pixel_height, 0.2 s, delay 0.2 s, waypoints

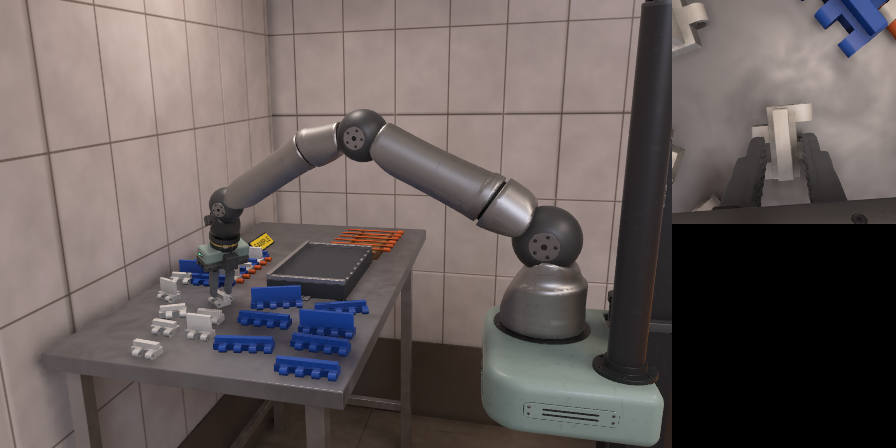R -285 473 1277, -17 97 20, 78 0 63, 27. Base. Camera 507, -1 24 97, 100 2 0

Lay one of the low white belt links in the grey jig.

R220290030500499500500 B500500500
